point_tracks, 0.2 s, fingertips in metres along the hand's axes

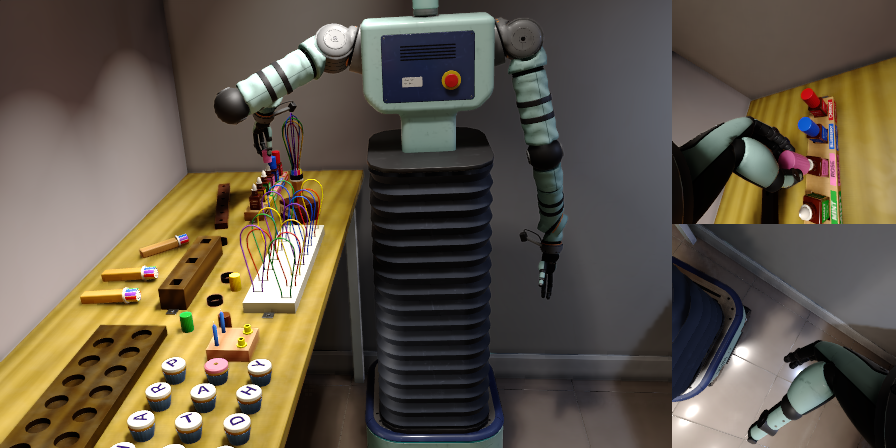R 614 195 2186, -25 91 -34, 36 41 84, 81, tips 13 -10 103, 18 89 104, 3 90 105. L -215 -220 2264, 18 96 22, 58 8 -81, 19, tips 13 -22 105, 20 -54 105, 6 -54 105. Base. Camera 1588, -6 -93 -37
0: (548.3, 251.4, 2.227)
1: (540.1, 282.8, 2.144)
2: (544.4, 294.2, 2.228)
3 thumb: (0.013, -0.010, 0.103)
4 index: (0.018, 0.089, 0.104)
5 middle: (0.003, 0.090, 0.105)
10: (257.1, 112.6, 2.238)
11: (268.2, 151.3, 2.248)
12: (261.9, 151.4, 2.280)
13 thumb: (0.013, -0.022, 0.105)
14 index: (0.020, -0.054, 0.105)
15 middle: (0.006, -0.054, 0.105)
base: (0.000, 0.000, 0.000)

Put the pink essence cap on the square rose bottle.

0: (548.3, 251.3, 2.227)
1: (540.1, 282.8, 2.144)
2: (544.4, 294.2, 2.228)
10: (258.8, 114.7, 2.237)
11: (267.5, 153.6, 2.258)
12: (263.5, 153.3, 2.277)
13 thumb: (0.015, -0.036, 0.101)
14 index: (0.019, -0.047, 0.103)
15 middle: (0.005, -0.049, 0.103)
